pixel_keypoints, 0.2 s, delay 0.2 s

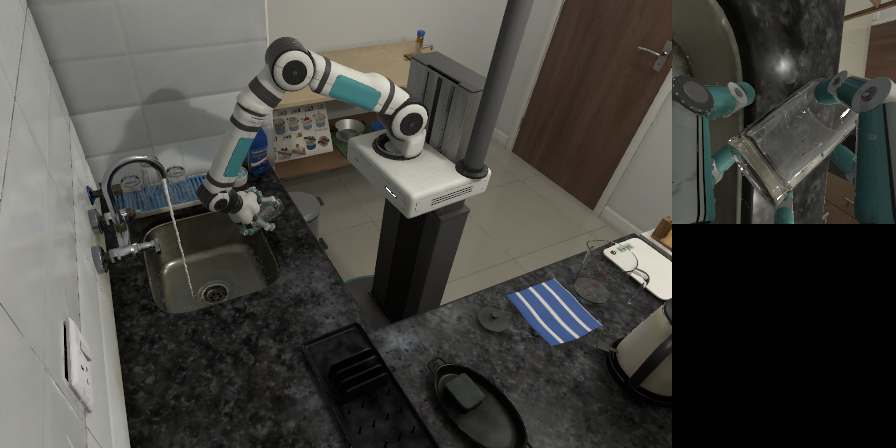R -239 -31 1439, 37 18 91, 91 11 -39, 89, tips 0 -52 147, 51 -17 147, 31 43 147, -31 43 147, -50 -17 147. Base. Camera 1804, 5 -75 -66

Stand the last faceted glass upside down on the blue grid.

R404472500414481497437486503t500519500i496502500m500501500r511484500l501501500
